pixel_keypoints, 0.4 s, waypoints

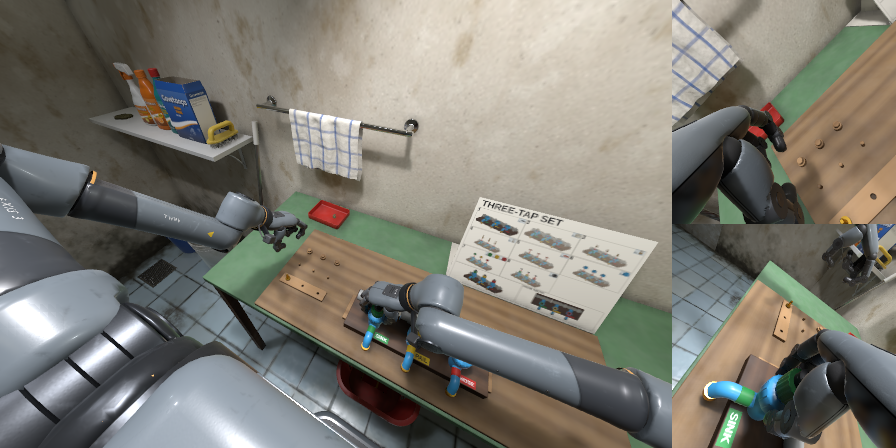R 111 242 605, 0 71 70, -79 -43 44, 36, tips 17 20 124, 26 74 125, 6 72 124, -13 41 58. L -141 56 693, 0 71 70, -62 55 -56, 22, tips 18 -20 108, 26 -73 109, 6 -44 75, -13 -40 66. Base. Camera 703, 0 -72 -69

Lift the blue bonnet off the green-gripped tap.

R546597500547630522532630481t500509498i500493499m500496499r500502498 L447482500450531504458520496t499500500i500500500m500500500r500500500 B500500500
